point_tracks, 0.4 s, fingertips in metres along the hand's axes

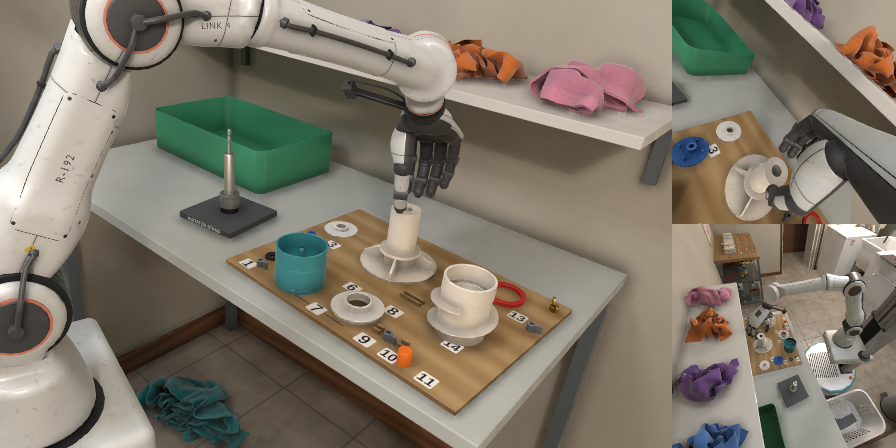R 129 -56 1064, -8 89 45, 32 -40 86, 63, tips 21 24 176, 29 109 178, 6 109 178, -17 110 173, -39 113 155. Base. Camera 572, 8 -89 -44
0: (414.5, 129.8, 1.011)
1: (400.0, 200.8, 1.029)
2: (410.0, 184.7, 1.100)
3 thumb: (0.021, 0.024, 0.176)
4 index: (0.029, 0.109, 0.178)
5 middle: (0.006, 0.109, 0.178)
6 ring: (-0.017, 0.110, 0.173)
7 little: (-0.039, 0.113, 0.155)
base: (0.000, 0.000, 0.000)

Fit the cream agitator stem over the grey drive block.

0: (412.5, 143.0, 1.023)
1: (398.3, 212.9, 1.041)
2: (408.3, 196.2, 1.112)
4 index: (0.029, 0.108, 0.178)
5 middle: (0.006, 0.108, 0.177)
